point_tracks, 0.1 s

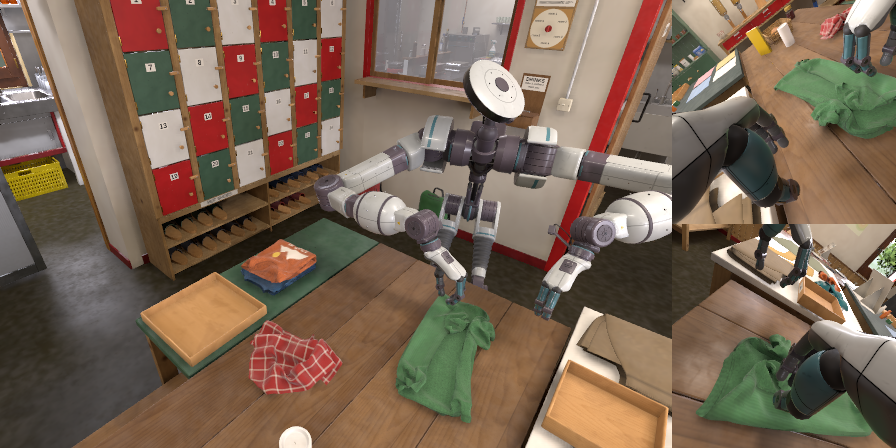R 363 230 1230, 0 87 49, 66 37 -66, 16, tips 21 40 153, 30 76 155, 6 77 154. L 630 245 1127, -2 86 51, 70 -35 62, 54, tips 21 -21 153, 30 -95 155, 6 -96 155. Base. Camera 902, 2 -86 -51
0: (451.4, 263.3, 1.172)
1: (441.2, 290.7, 1.242)
2: (450.6, 296.1, 1.218)
3: (0.021, 0.040, 0.153)
4: (0.030, 0.076, 0.155)
5: (0.006, 0.077, 0.154)
10: (558.2, 272.8, 1.066)
11: (549.7, 298.7, 1.150)
12: (540.9, 310.8, 1.104)
13: (0.021, -0.021, 0.153)
14: (0.030, -0.095, 0.155)
15: (0.006, -0.096, 0.155)
base: (0.000, 0.000, 0.000)

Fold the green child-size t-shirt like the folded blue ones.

0: (451.6, 263.4, 1.171)
1: (441.4, 290.9, 1.241)
2: (450.8, 296.3, 1.218)
3: (0.022, 0.040, 0.153)
4: (0.030, 0.076, 0.154)
10: (558.3, 272.7, 1.066)
11: (549.7, 298.6, 1.150)
12: (540.9, 310.7, 1.104)
13: (0.021, -0.020, 0.153)
15: (0.006, -0.095, 0.154)
